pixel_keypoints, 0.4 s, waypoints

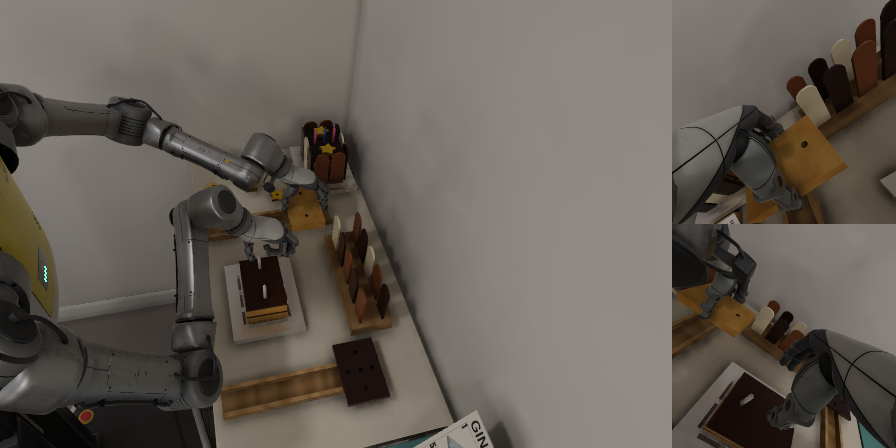R -162 69 1157, -7 65 76, 96 -15 22, 67, tips 12 9 134, 26 93 135, 7 93 135, -11 44 72. L -92 -50 1350, -7 65 76, -97 14 -21, 89, tips 10 1 134, 25 -104 136, 7 -105 135, -12 -104 131. Base. Camera 1105, 8 -65 -75

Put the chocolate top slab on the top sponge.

R461533468442585471478576471t500500500i500500500m500500500r500500500 L450436428432489433466481432t496487500i500508501m500502500r500502500 B500500500
